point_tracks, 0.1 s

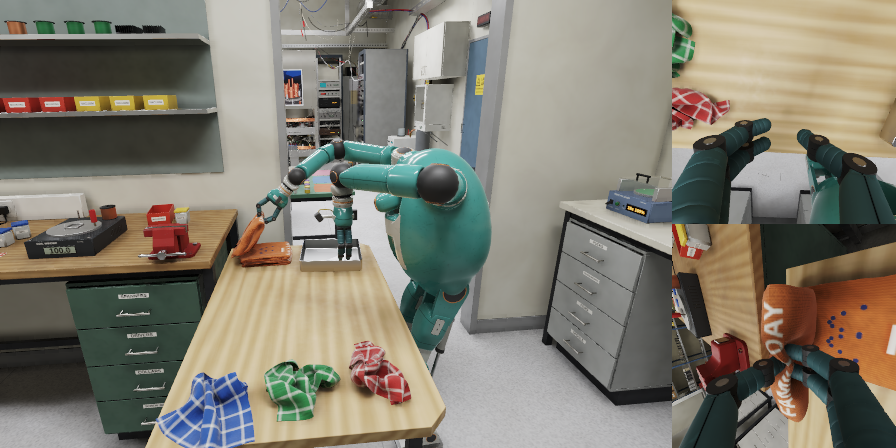R -316 -23 1603, -67 73 15, 73 61 31, 0, tips 0 -6 142, 12 7 144, -12 8 145. L 22 85 1150, 2 95 32, -10 -32 94, 28, tips 0 23 146, 12 -22 147, -12 -22 147. Base. Camera 668, -2 -95 -32
0: (278.0, 196.3, 1.585)
1: (257.7, 216.1, 1.600)
2: (261.5, 219.0, 1.606)
3: (0.000, -0.006, 0.142)
4: (0.012, 0.007, 0.144)
5: (-0.012, 0.008, 0.145)
10: (341.9, 213.1, 1.111)
11: (341.4, 248.1, 1.173)
12: (343.3, 254.3, 1.128)
13: (0.000, 0.023, 0.146)
14: (0.012, -0.022, 0.147)
15: (-0.012, -0.022, 0.147)
base: (0.000, 0.000, 0.000)

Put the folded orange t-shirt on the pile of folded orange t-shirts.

0: (280.9, 198.8, 1.589)
1: (261.2, 219.0, 1.605)
2: (265.1, 221.8, 1.611)
3: (0.000, 0.016, 0.128)
4: (0.012, -0.011, 0.135)
5: (-0.012, -0.012, 0.134)
10: (341.9, 213.0, 1.111)
11: (341.4, 248.0, 1.173)
12: (343.3, 254.3, 1.127)
